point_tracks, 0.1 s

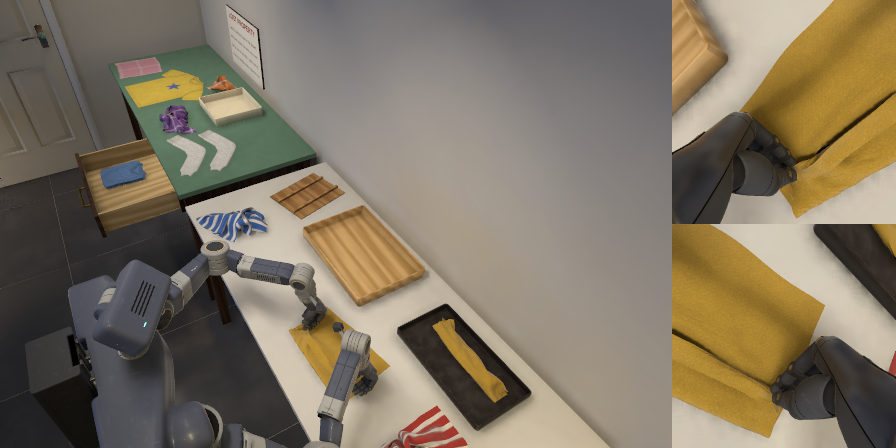R 46 491 1461, -41 82 39, 74 5 67, 0, tips 15 42 125, 21 49 125, 3 48 126, -12 47 122, -28 49 109. L -96 348 1622, -41 82 40, -76 -7 -64, 0, tips 15 -40 125, 21 -53 126, 4 -50 126, -13 -47 122, -27 -49 109. Base. Camera 2159, 0 -75 -66
0: (367.1, 356.0, 1.413)
1: (347.5, 384.6, 1.454)
2: (352.3, 383.5, 1.467)
3: (0.015, 0.042, 0.125)
4: (0.021, 0.049, 0.125)
5: (0.003, 0.048, 0.126)
6: (-0.012, 0.047, 0.122)
7: (-0.028, 0.049, 0.109)
10: (320.9, 299.2, 1.574)
11: (304.3, 326.0, 1.616)
12: (309.0, 325.6, 1.628)
13: (0.015, -0.040, 0.125)
14: (0.021, -0.053, 0.126)
15: (0.004, -0.050, 0.126)
16: (-0.013, -0.047, 0.122)
17: (-0.027, -0.049, 0.109)
base: (0.000, 0.000, 0.000)

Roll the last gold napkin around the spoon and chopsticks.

0: (365.3, 356.4, 1.410)
1: (348.6, 384.6, 1.459)
2: (353.6, 383.1, 1.471)
3: (0.017, 0.058, 0.119)
4: (0.020, 0.041, 0.122)
5: (0.004, 0.043, 0.123)
6: (-0.012, 0.048, 0.122)
10: (318.8, 299.5, 1.570)
11: (305.1, 326.3, 1.620)
12: (310.0, 325.4, 1.632)
13: (0.016, -0.058, 0.119)
14: (0.020, -0.042, 0.122)
15: (0.004, -0.044, 0.123)
16: (-0.013, -0.048, 0.122)
17: (-0.027, -0.050, 0.109)
